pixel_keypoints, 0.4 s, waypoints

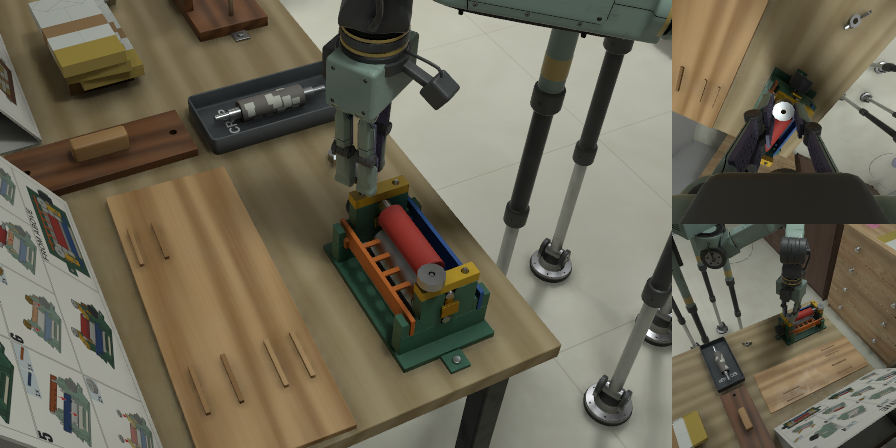R 31 -62 891, -2 69 72, 54 -60 59, 25. Camera 1514, 2 -70 -72

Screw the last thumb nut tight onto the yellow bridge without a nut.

R535277507519433509538403503
